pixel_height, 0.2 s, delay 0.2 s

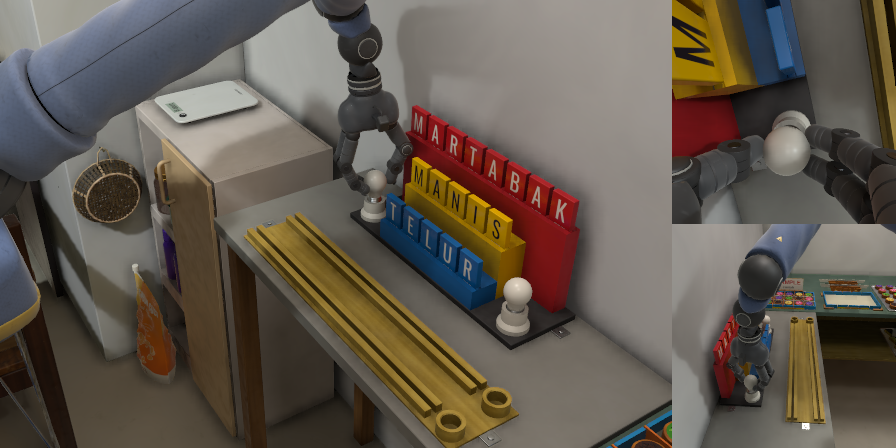R 74 752 1318, 13 99 -2, -96 12 -27, 33, tips 0 -28 176, 15 28 178, -15 27 178. Camera 841, 0 54 84, 100 0 0

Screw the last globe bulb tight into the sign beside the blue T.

R375177090499594500485t500511497i500492498m500492498
